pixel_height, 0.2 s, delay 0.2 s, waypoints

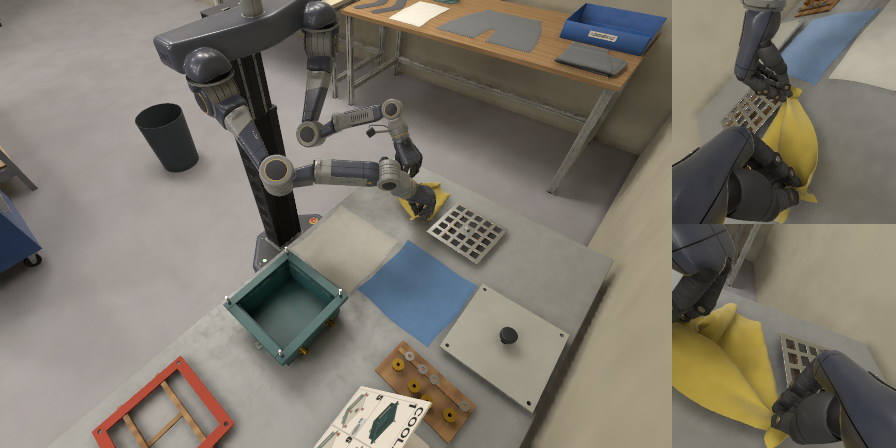R 223 851 766, 4 100 1, 96 -4 28, 0, tips 13 39 125, 18 51 126, 4 51 126, -13 47 121, -28 49 109. L 195 851 926, 1 100 -3, -46 4 89, 0, tips 15 -38 126, 24 -49 125, 5 -49 126, -13 -47 122, -28 -49 109. Base. Camera 916, -4 76 65, 100 5 0

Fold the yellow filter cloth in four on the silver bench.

R416203111501524495500t505526489i502485494m501493497r500500500l500500500 L413167112495502497500t503473489i496512495m500508496r500500500l500499500 B500500500
